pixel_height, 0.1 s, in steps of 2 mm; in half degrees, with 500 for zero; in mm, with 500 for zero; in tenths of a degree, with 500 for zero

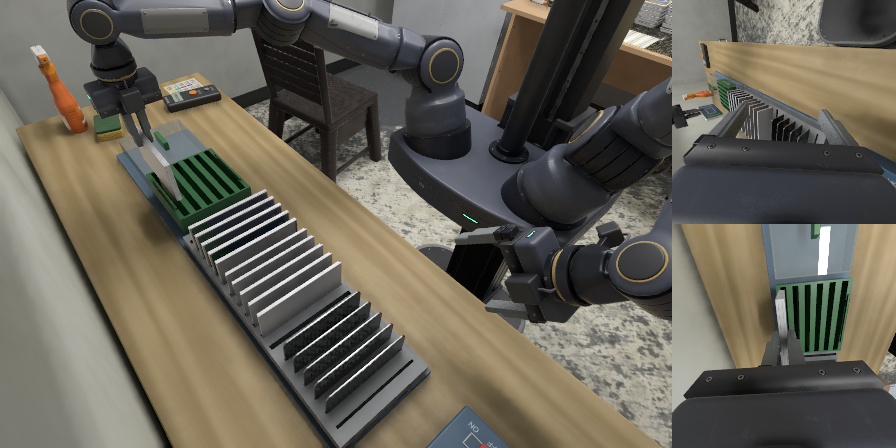R -370 457 654, 0 100 0, 77 0 64, 10. L 220 470 346, -45 71 54, 45 70 -55, 103. Base. Camera 1449, 1 73 68, 100 -2 0

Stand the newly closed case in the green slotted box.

R145140492498500498497 L480272490500500500500 B500500500
